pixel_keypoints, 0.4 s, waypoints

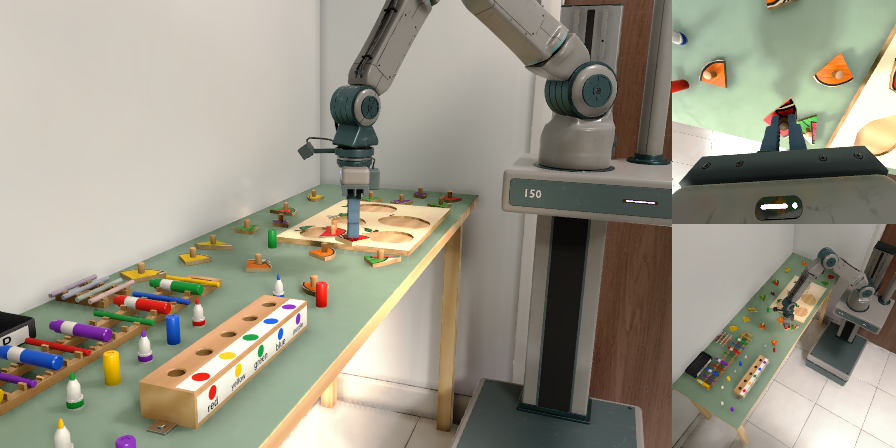R 32 11 1179, -1 97 24, -2 -24 97, 11. Base. Camera 369, 1 -97 -24

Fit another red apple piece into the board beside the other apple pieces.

R494389607496477610492474598 B500500500
